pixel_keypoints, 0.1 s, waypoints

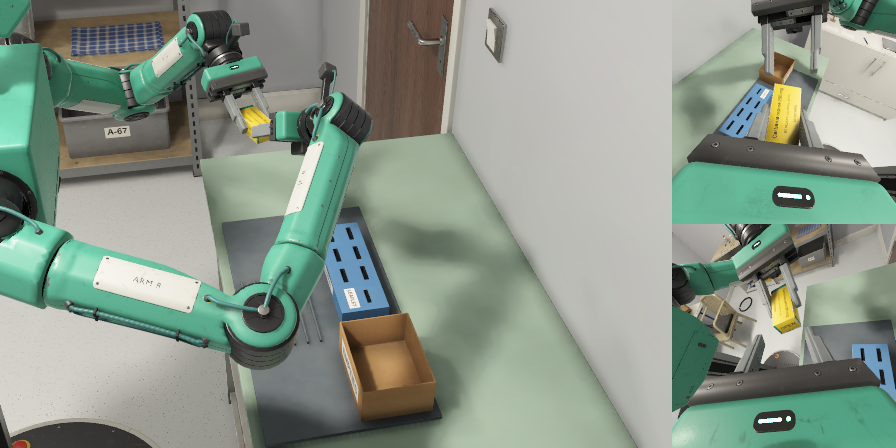R -107 -160 1630, -56 1 83, 83 0 56, 60. L -148 -186 1698, 43 87 -26, -86 30 -41, 40. Base. Camera 1214, 2 -79 -61

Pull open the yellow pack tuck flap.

R476354499 L393267500405353501432342499 B500500500
